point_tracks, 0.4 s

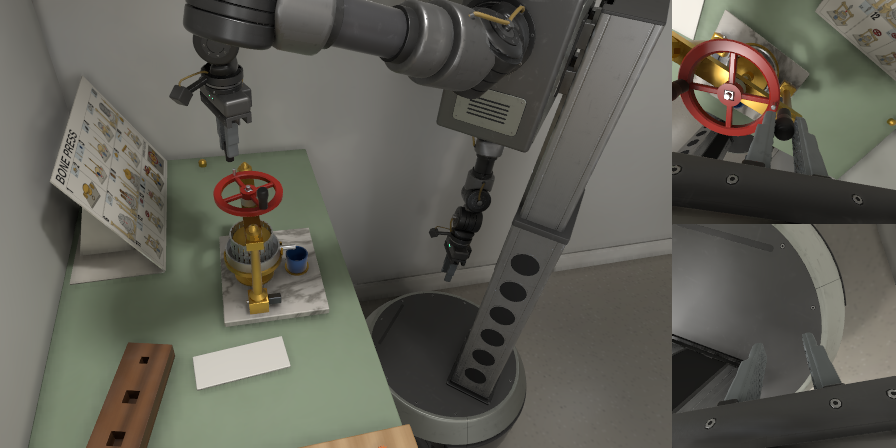R 362 162 1621, -20 84 50, 0 -51 86, 40. L -200 -145 924, -7 74 67, -56 -58 59, 19. Base. Camera 1572, 6 -75 -66
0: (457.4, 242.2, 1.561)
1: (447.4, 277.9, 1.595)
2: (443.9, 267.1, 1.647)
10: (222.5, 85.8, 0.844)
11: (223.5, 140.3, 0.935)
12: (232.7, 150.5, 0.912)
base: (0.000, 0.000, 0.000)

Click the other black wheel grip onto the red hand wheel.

0: (457.2, 242.2, 1.562)
1: (447.2, 277.9, 1.596)
2: (443.8, 267.1, 1.647)
10: (226.7, 89.5, 0.839)
11: (229.9, 146.8, 0.924)
12: (234.7, 152.0, 0.912)
